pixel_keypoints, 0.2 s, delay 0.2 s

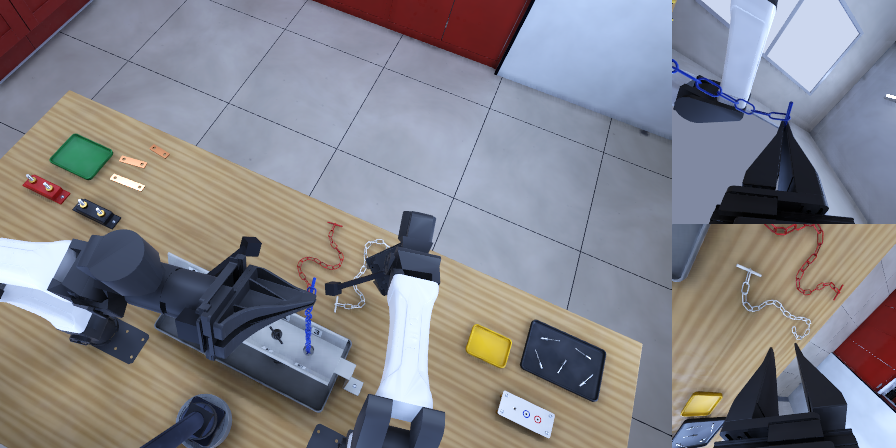R 77 104 914, -2 6 100, -42 -91 5, 27. L -36 88 523, 95 22 -21, 7 -82 -57, 2. Camera 1788, 6 -44 -90

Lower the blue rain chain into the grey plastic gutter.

R543578500 L387591572473619591473633585
